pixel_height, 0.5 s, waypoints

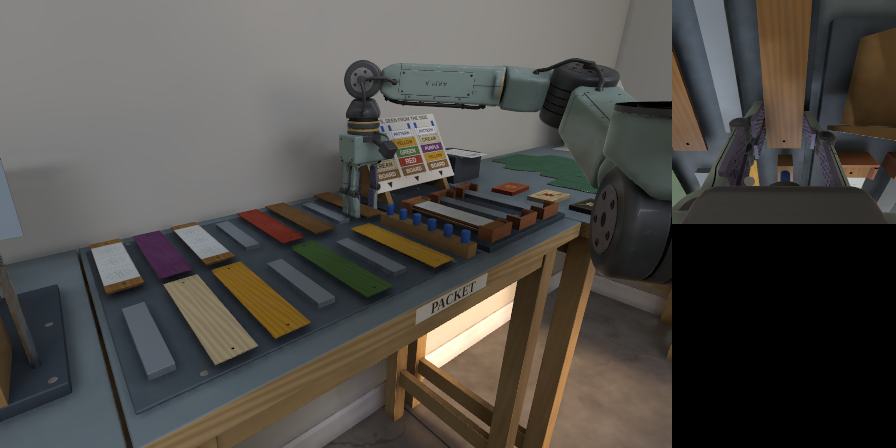R 52 247 756, 0 100 0, 80 0 60, 45. Base. Camera 260, 0 36 93, 100 1 0

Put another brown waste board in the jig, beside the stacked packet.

R364191044500500500494 B500500500
